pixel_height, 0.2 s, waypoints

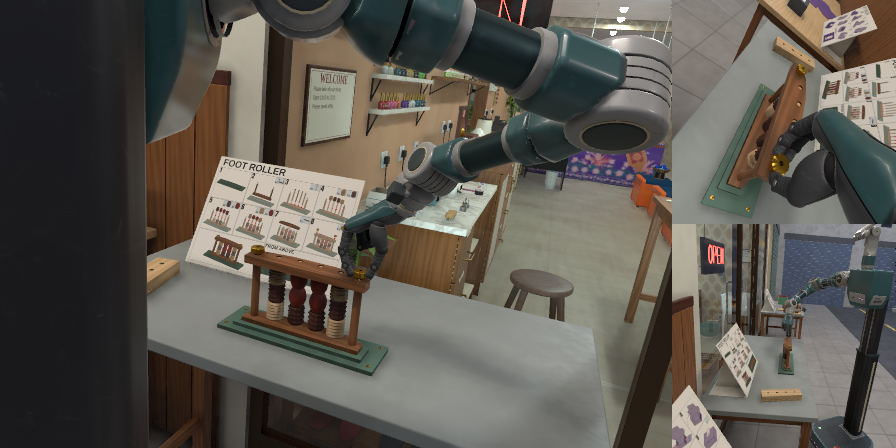R 77 328 844, 3 100 -1, -86 3 50, 18, tips 15 31 124, 24 65 125, 7 65 125, -10 43 56, -22 42 51. Base. Camera 504, 3 28 96, 100 -9 0

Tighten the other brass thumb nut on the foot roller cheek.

R361269176500533500486t502511497i499493498m500493497r500500500l501499501 B500500500
